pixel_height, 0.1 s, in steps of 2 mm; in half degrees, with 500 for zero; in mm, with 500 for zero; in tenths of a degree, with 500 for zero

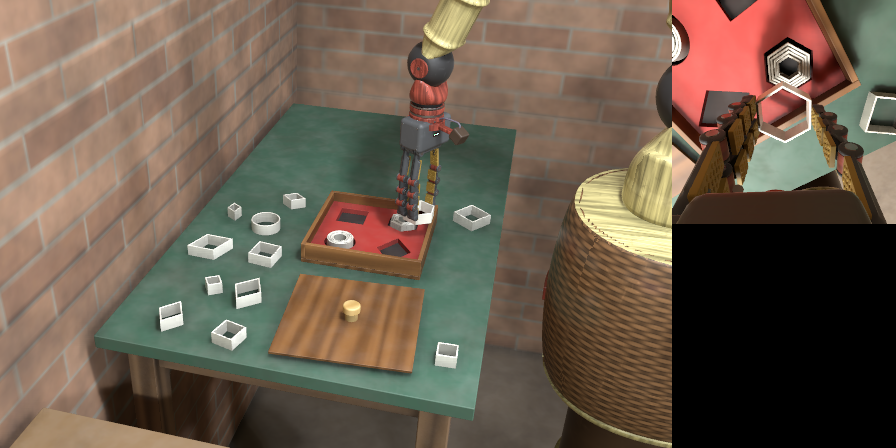R 179 713 1340, 1 100 -1, 71 0 71, 55. Base. Camera 1601, 1 50 87, 100 -2 0

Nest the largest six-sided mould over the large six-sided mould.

R408197441501499501492 B500500500
